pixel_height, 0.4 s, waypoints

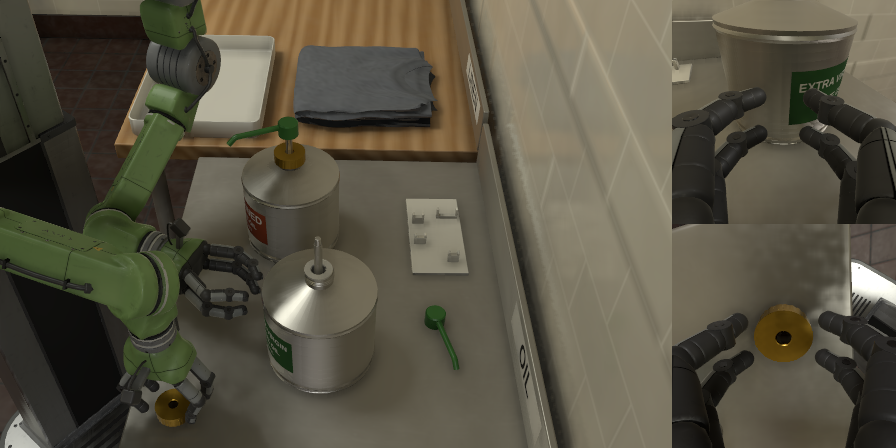R -239 908 590, -1 100 0, -97 0 24, 57, tips 18 -37 147, 18 36 146, -18 36 146, -18 -36 146. L -139 853 754, 91 17 -38, -38 0 -92, 30, tips 19 23 147, 18 -23 147, -18 -23 146, -18 23 146. Base. Camera 938, 0 68 73, 100 0 0

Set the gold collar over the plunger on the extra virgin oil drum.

R172404017500500500501t500500500i500501500m500501500r500499500 L246290085500500500499t500500500i500500500m500500500r500500500 B500500500
